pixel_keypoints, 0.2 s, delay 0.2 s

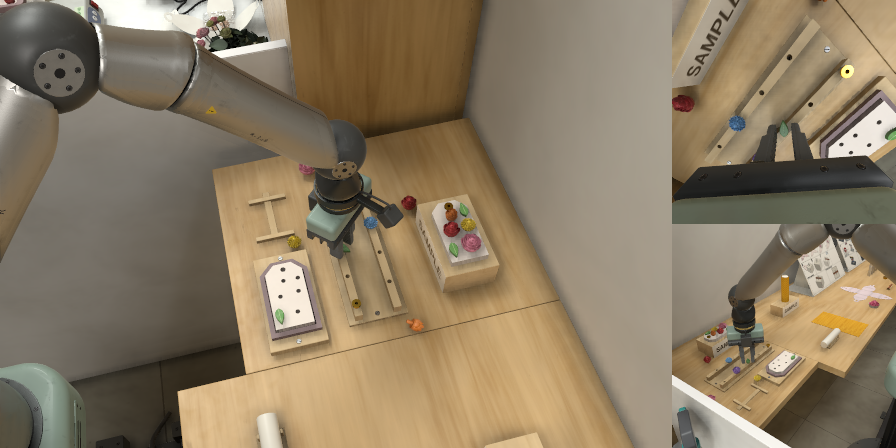R 9 31 1013, 4 57 82, -52 71 -47, 20. Camera 1684, -4 -57 -82

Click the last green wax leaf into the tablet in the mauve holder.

R502461501508521496501536506
